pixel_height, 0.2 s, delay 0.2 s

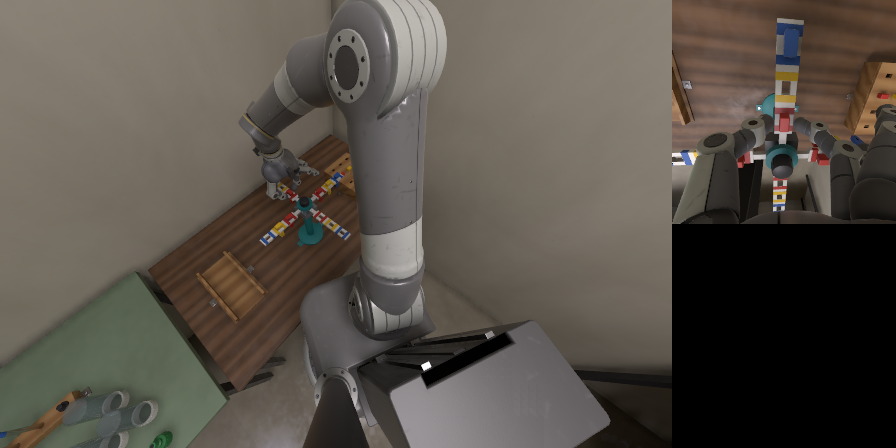R -168 628 506, 6 100 6, 65 -8 76, 26, tips 0 -26 176, 30 119 161, 0 24 178, -30 116 164. Base. Camera 869, 0 86 50, 100 0 0

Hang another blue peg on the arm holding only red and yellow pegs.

R291179275499491500501t500500500i500505496m500501500r500508493 B500500500
